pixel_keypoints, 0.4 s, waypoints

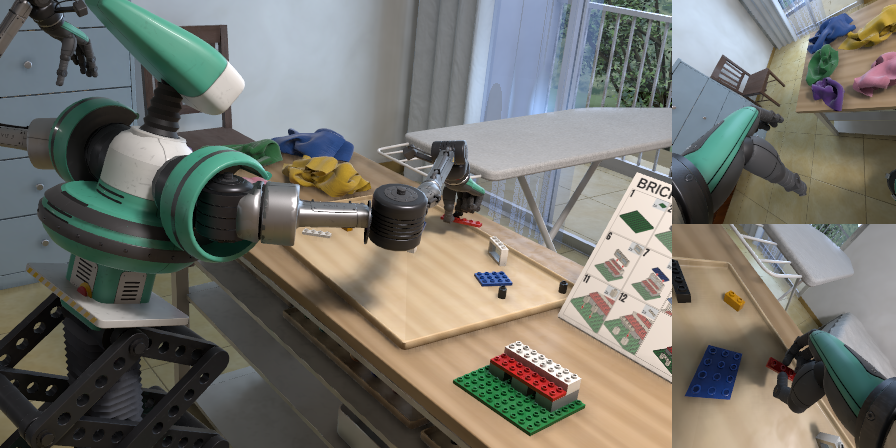R 268 -4 1820, -6 92 39, 55 -30 78, 4, tips 18 33 107, 19 59 108, 7 44 63, -10 41 57, -21 41 52. L -592 -337 1829, -7 92 38, -35 33 -88, 96, tips 15 12 123, 21 -106 124, 4 -106 125, -13 -107 122, -28 -104 102. Base. Camera 719, 5 -92 -39

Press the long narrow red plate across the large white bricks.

R622419497614495499617492496t500506497i501494497m500501499r500502499l500500500 L239199500 B500500500
